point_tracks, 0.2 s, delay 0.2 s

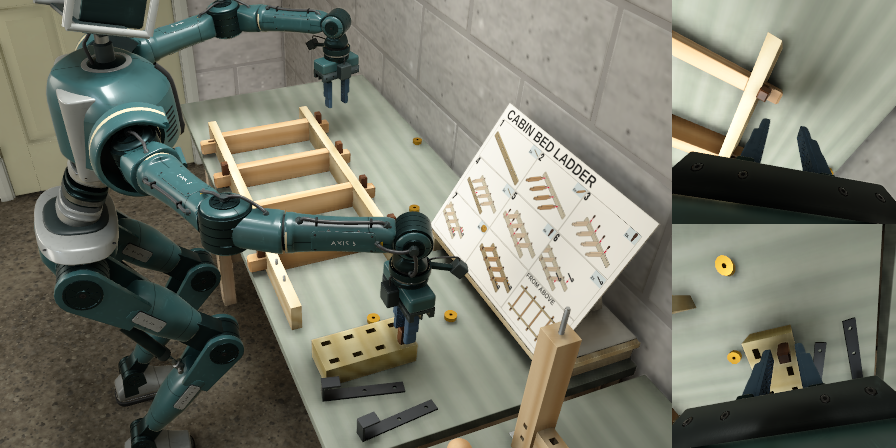R 121 185 1231, 0 80 60, 35 57 -75, 31. L 2 -326 1842, 0 80 60, 82 -34 45, 39. Base. Camera 964, 0 -80 -60
0: (408.3, 276.8, 1.159)
1: (397.8, 318.3, 1.250)
2: (410.0, 337.9, 1.212)
10: (335.4, 56.4, 1.770)
11: (344.7, 96.3, 1.855)
12: (326.3, 102.2, 1.829)
base: (0.000, 0.000, 0.000)

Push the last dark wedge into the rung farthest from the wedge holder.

0: (408.1, 276.7, 1.158)
1: (401.3, 324.0, 1.238)
2: (406.1, 331.7, 1.223)
10: (335.4, 56.3, 1.770)
11: (344.7, 96.2, 1.855)
12: (326.2, 102.2, 1.829)
